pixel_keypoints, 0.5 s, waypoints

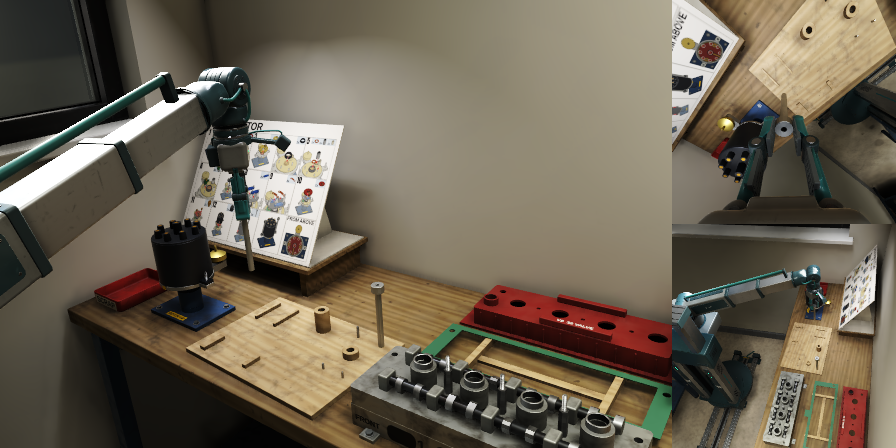R -178 -28 1089, 9 94 34, 11 33 -94, 22. Base. Camera 587, -8 -94 -34

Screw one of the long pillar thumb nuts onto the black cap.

R349390542354477531366480551
